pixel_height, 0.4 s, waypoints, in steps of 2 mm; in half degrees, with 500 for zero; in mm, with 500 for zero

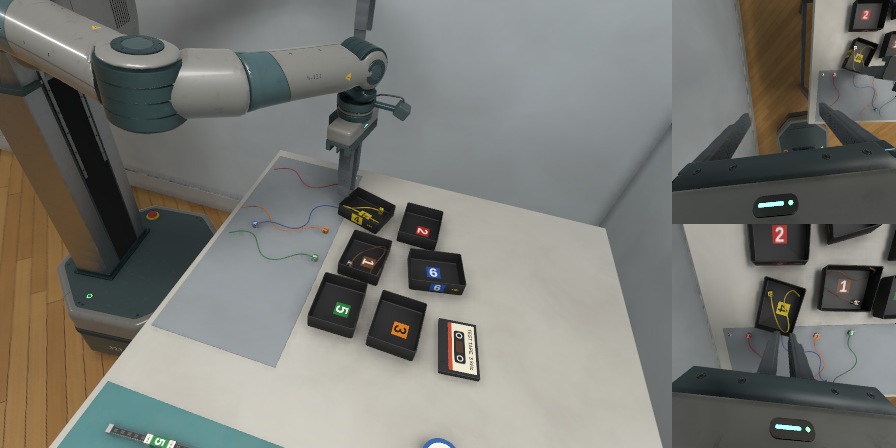R 60 525 672, 0 100 0, -46 0 -89, 16. L 84 312 959, 0 100 0, -19 0 -98, 128. Camera 1397, 5 69 73, 100 -7 0

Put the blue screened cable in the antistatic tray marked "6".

R336190426 L362033542500500500500
